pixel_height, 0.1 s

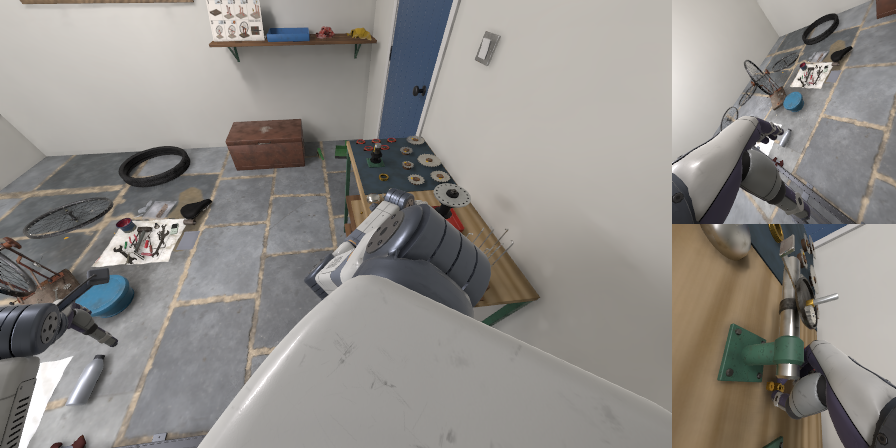R 309 647 567, 45 87 -19, 40 0 92, 2, tips 15 33 124, 16 57 125, 6 44 73, -10 40 65, -21 40 58. L -526 519 154, 0 100 0, 88 0 -48, 96, tips 15 12 123, 21 -106 124, 4 -106 125, -13 -107 122, -28 -104 102. Base. Head -61 49. Camera 663, 0 75 66, 100 0 0

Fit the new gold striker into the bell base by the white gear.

R415221028500500500498t501511496i501490496m500500497r500500497l501500498 L095327144 B500500500 E500500
